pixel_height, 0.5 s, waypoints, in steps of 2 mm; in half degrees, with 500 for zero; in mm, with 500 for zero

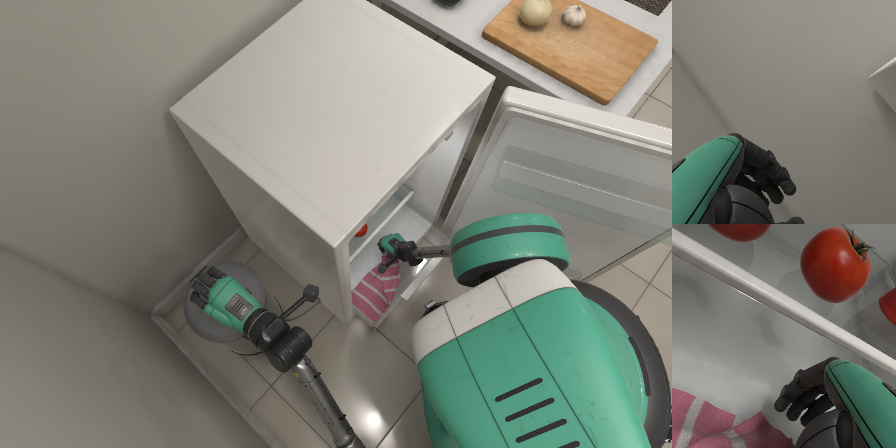R 117 1499 518, 5 100 -7, -53 9 85, 36, tips 14 22 124, 21 72 125, 4 72 125, -12 73 122, -28 75 110. L -279 833 237, -57 70 43, 56 72 -41, 20, tips 15 -29 125, 21 -64 125, 4 -64 125, -12 -65 122, -28 -68 109. Camera 1637, -4 92 39, 100 5 0

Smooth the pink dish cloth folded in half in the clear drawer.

R384255058507488492489t501503500i499498500m500497500r500496500l500495500 L217281402499500500501t500501500i500500500m500500500r500500500l500500500
